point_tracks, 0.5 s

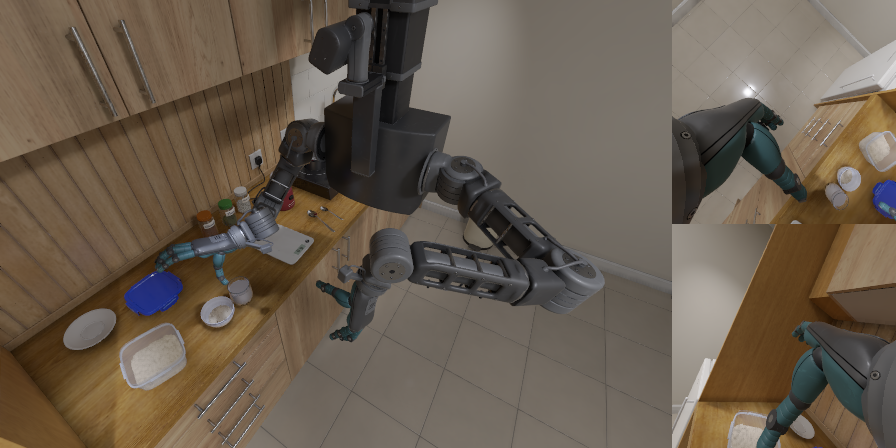R -359 140 769, -50 86 8, -66 -32 -67, 96, tips 15 -37 106, 21 129 107, 4 130 108, -13 131 104. L -17 188 671, -66 15 73, -28 -96 -6, 96, tips 15 12 123, 21 -106 124, 4 -106 125, -13 -107 122. Base. Camera 1857, 0 -75 -66
0: (213.7, 237.8, 0.759)
1: (212.8, 283.4, 0.808)
2: (167.1, 274.1, 0.730)
3: (0.015, -0.037, 0.106)
4: (0.021, 0.129, 0.107)
5: (0.004, 0.130, 0.108)
6: (-0.013, 0.131, 0.104)
10: (368.4, 312.6, 0.583)
11: (319.8, 284.0, 0.668)
12: (334.9, 334.2, 0.675)
13: (0.015, 0.012, 0.123)
14: (0.021, -0.106, 0.124)
15: (0.004, -0.106, 0.125)
16: (-0.013, -0.107, 0.122)
base: (0.000, 0.000, 0.000)

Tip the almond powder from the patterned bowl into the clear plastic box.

0: (201.8, 241.2, 0.861)
1: (219.7, 281.3, 0.907)
2: (180.2, 273.9, 0.901)
6: (-0.013, 0.130, 0.105)
10: (368.4, 312.4, 0.583)
11: (319.8, 283.8, 0.668)
12: (334.9, 334.0, 0.675)
